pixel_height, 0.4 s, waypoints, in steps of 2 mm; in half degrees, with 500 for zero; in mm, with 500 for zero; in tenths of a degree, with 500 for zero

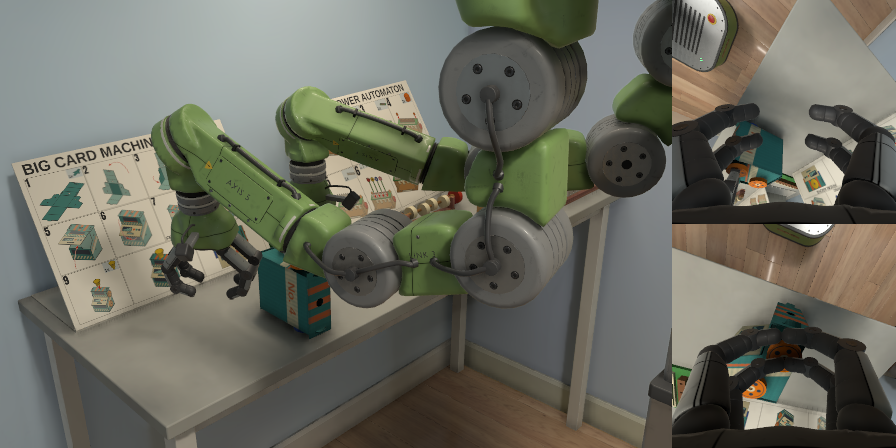R -54 496 1078, 0 100 0, -45 0 -89, 0, tips 18 -9 131, 18 6 131, -18 7 131, -18 -7 131. L -195 480 949, 4 98 17, -98 0 20, 48, tips 19 32 131, 18 -32 130, -18 -31 130, -18 32 131. Base. Camera 1426, -1 37 93, 100 3 0

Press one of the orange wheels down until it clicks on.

R311263463501499500500t500504498i500496498m500495497r500505497 L215289473500500500499i500499501m500500500r500500499 B500501500
